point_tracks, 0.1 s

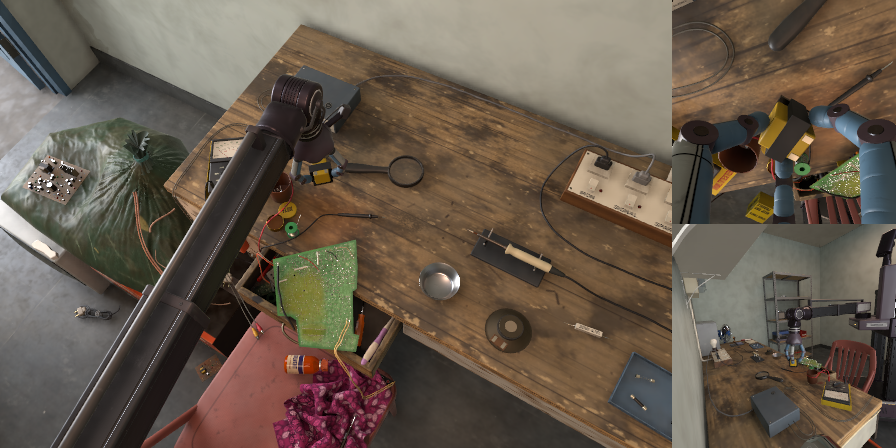R -35 -121 1142, 13 39 91, 19 89 -41, 44, tips 0 -23 145, 29 17 146, -29 17 146. Camera 1059, -10 -46 -88
0: (309.1, 136.6, 1.033)
1: (316.2, 154.0, 1.155)
2: (321.5, 179.6, 1.129)
3: (0.000, -0.023, 0.145)
4: (0.029, 0.017, 0.146)
5: (-0.029, 0.017, 0.146)

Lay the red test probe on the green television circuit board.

0: (305.3, 135.6, 1.034)
1: (313.2, 155.7, 1.154)
2: (317.3, 175.2, 1.134)
3: (0.000, -0.018, 0.143)
4: (0.006, 0.012, 0.138)
5: (-0.006, 0.012, 0.138)
